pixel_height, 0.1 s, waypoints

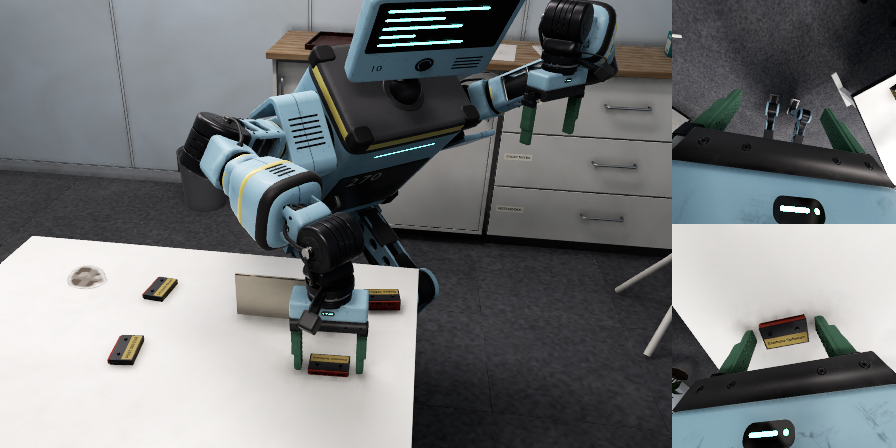R 1 637 764, 0 100 1, -100 0 9, 82. L 414 409 1173, 0 100 0, -84 0 -54, 110. Camera 652, 1 46 89, 100 -2 0

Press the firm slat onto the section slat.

R328361016500499500500 L547131243
